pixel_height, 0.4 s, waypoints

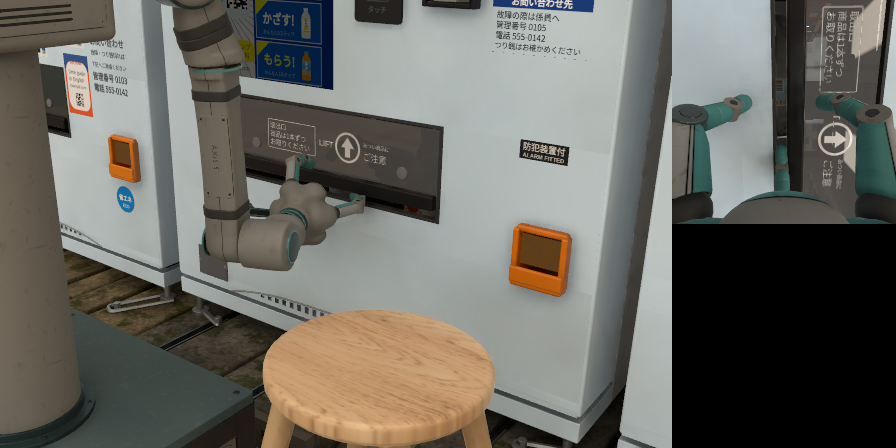R -22 465 1441, 29 0 96, 48 -86 -15, 99, tips 0 -60 179, 52 30 179, -53 26 179. Camera 553, 0 35 94, 100 0 0

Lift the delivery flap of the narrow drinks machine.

R323172126504500497490t500501500i500501500m501505500
